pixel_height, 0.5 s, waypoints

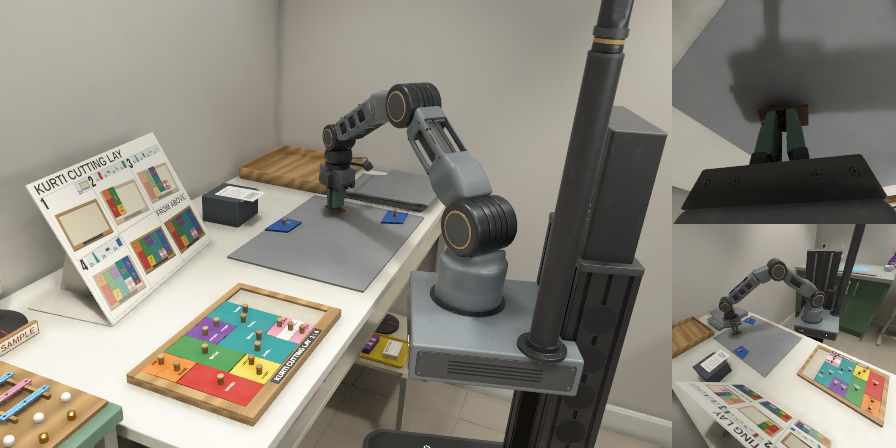R 30 607 1592, 0 100 0, 66 0 -75, 10. Base. Camera 651, 2 39 92, 100 -5 0

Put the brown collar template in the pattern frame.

R330212078499536500490
